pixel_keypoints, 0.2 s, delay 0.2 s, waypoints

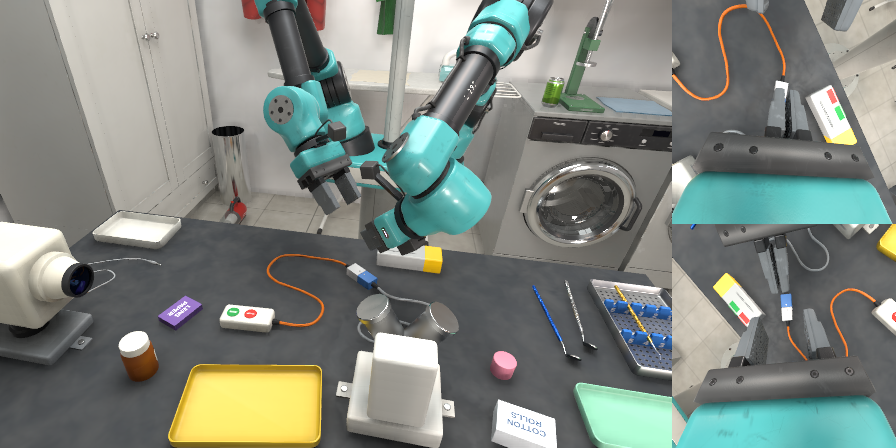R 9 -43 720, 49 87 -3, -70 37 -61, 46. L 66 24 699, -51 32 80, 72 -36 60, 4. Camera 503, 2 -85 -53

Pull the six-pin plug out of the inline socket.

R472379500 L575497521546526533523545504
